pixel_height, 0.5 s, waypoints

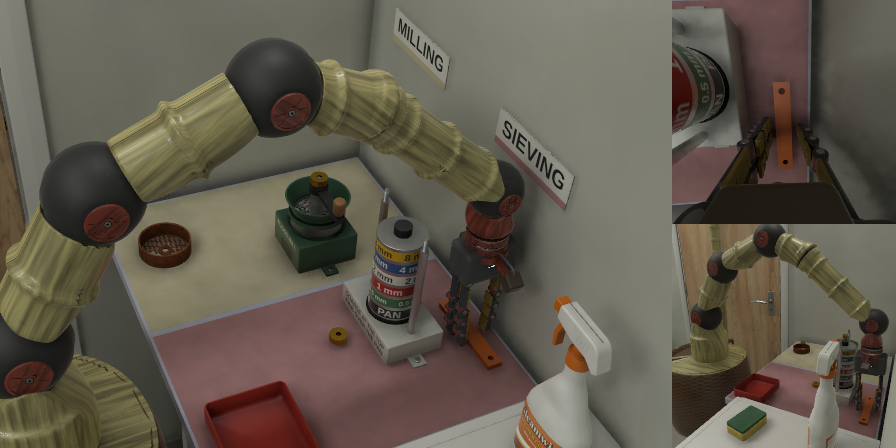R 287 1060 1038, 4 100 2, 90 -5 42, 40. Camera 1088, 4 64 77, 100 -7 0

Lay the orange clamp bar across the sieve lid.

R470324024500500500479
